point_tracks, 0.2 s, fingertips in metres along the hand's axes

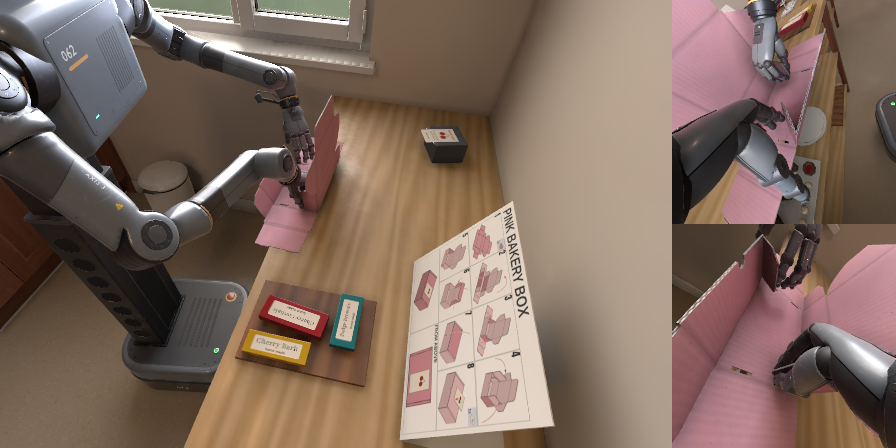R -98 -68 1051, 7 76 65, 49 -59 64, 0, tips 16 35 124, 24 50 122, 6 50 124, -13 51 120. L -139 -250 1182, -3 67 74, -47 -66 58, 96, tips 17 13 122, 29 -108 123, 6 -107 124, -18 -107 121. Base. Camera 1605, 3 -67 -74
0: (296.8, 165.8, 0.973)
1: (300.4, 202.2, 1.044)
2: (304.1, 198.6, 1.057)
3 thumb: (0.016, 0.035, 0.124)
4 index: (0.024, 0.050, 0.122)
5 middle: (0.006, 0.050, 0.124)
6 ring: (-0.013, 0.051, 0.120)
10: (291.6, 116.8, 1.093)
11: (287.0, 139.6, 1.216)
12: (300.9, 158.2, 1.148)
13 thumb: (0.017, 0.013, 0.122)
14 index: (0.029, -0.108, 0.123)
15 middle: (0.006, -0.107, 0.124)
16 ring: (-0.018, -0.107, 0.121)
base: (0.000, 0.000, 0.000)

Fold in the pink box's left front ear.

0: (297.2, 172.0, 0.984)
1: (300.3, 207.8, 1.055)
2: (303.9, 204.2, 1.068)
3 thumb: (0.018, 0.050, 0.120)
4 index: (0.024, 0.048, 0.122)
5 middle: (0.006, 0.047, 0.123)
10: (292.6, 117.2, 1.095)
11: (287.8, 140.0, 1.217)
12: (301.7, 158.6, 1.150)
16 ring: (-0.018, -0.108, 0.121)
